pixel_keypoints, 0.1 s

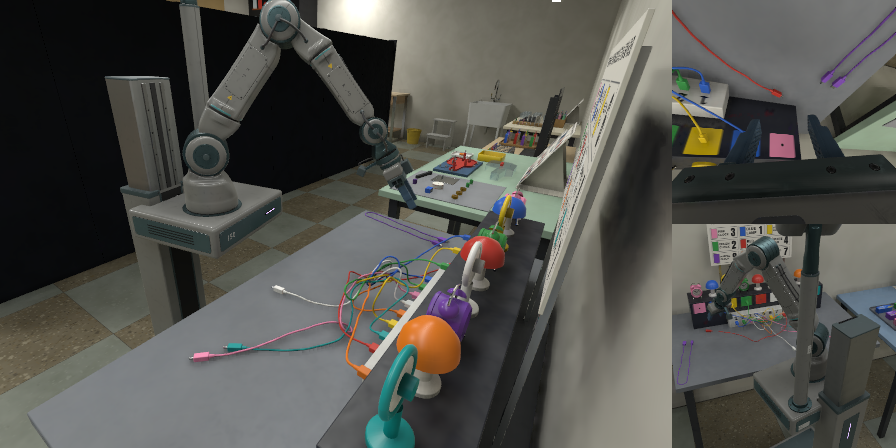R 217 -67 990, 52 82 23, 23 -39 89, 55. Camera 526, 4 -91 -42

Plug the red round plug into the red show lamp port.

R557416502
